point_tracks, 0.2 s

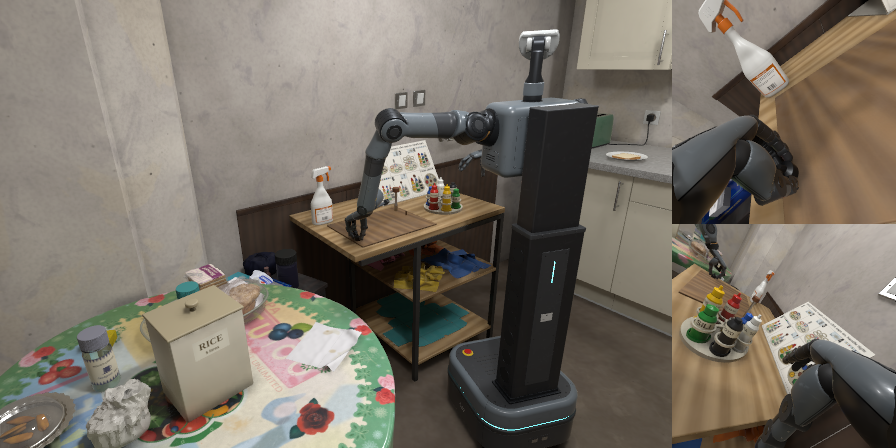R 721 -278 2288, -24 90 37, -97 -24 -3, 96, tips 17 -13 122, 29 106 123, 6 107 125, -18 107 121. L 92 49 1847, 5 93 38, 70 24 -67, 20, tips 17 -26 124, 25 -62 125, 6 -62 124, -13 -41 58. Base. Camera 762, -5 -93 -37
0: (479.5, 148.6, 2.244)
1: (481.8, 173.1, 2.290)
2: (460.8, 167.7, 2.286)
3: (0.017, -0.013, 0.122)
4: (0.029, 0.106, 0.123)
5: (0.006, 0.107, 0.125)
6: (-0.018, 0.107, 0.121)
10: (355.7, 208.1, 1.802)
11: (360.0, 235.6, 1.834)
12: (353.2, 233.3, 1.861)
13: (0.017, -0.026, 0.124)
14: (0.025, -0.062, 0.125)
15: (0.006, -0.062, 0.124)
16: (-0.013, -0.041, 0.058)
base: (0.000, 0.000, 0.000)

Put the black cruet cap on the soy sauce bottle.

0: (479.5, 148.6, 2.244)
1: (481.7, 173.1, 2.290)
2: (460.8, 167.8, 2.286)
10: (355.9, 206.3, 1.800)
11: (358.9, 233.4, 1.837)
12: (354.7, 232.0, 1.854)
13: (0.019, -0.036, 0.122)
14: (0.025, -0.057, 0.124)
15: (0.006, -0.059, 0.123)
16: (-0.013, -0.042, 0.057)
